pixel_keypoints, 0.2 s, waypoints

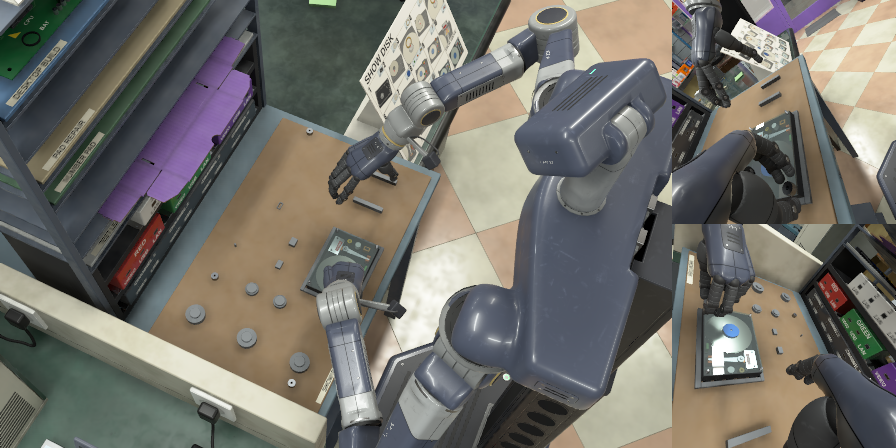R 63 -75 1613, -3 48 87, -91 35 -22, 96, tips 15 -18 120, 21 110 122, 4 112 122, -12 113 119, -27 106 101. L 29 148 1549, -3 49 87, -12 87 -48, 22, tips 15 -28 125, 24 -66 125, 7 -66 125, -10 -40 66, -21 -39 59. Base. Camera 2359, 3 -48 -88

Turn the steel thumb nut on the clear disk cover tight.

R532397500t500500500i500504498m500500500l500502498 L516570500515620501511596499t500500500i500500500m500500500r500500499l500500500 B500500500
